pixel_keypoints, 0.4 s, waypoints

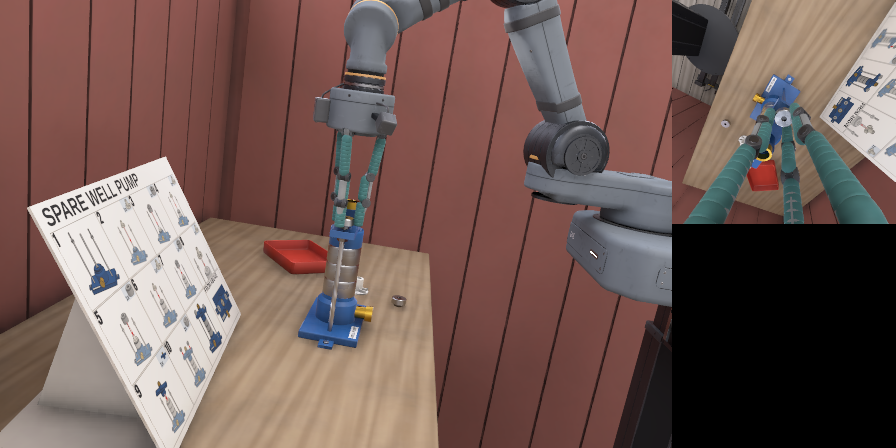R 15 -12 925, -13 96 23, -40 16 -90, 28. Base. Camera 410, 13 -96 -23

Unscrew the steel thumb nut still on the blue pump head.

R519377500503482497515493503
